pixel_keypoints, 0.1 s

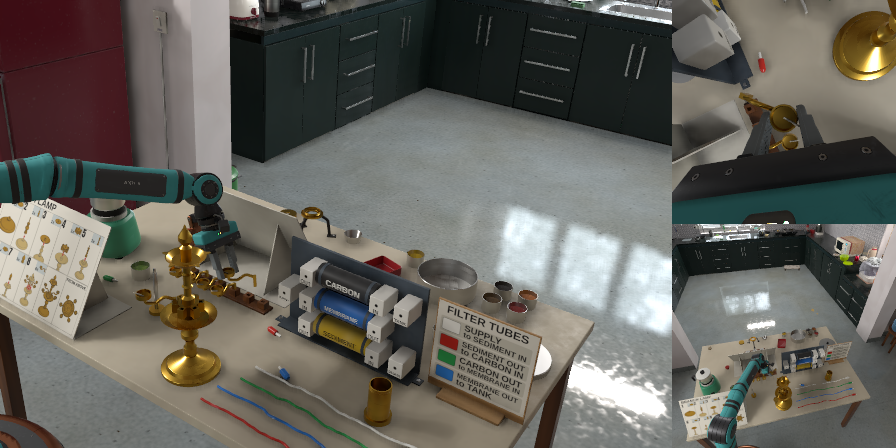R -280 123 1944, 25 94 23, -71 34 -62, 35. Base. Camera 1173, 5 -89 -46

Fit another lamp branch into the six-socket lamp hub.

R380496494398560488382567495 B500500500
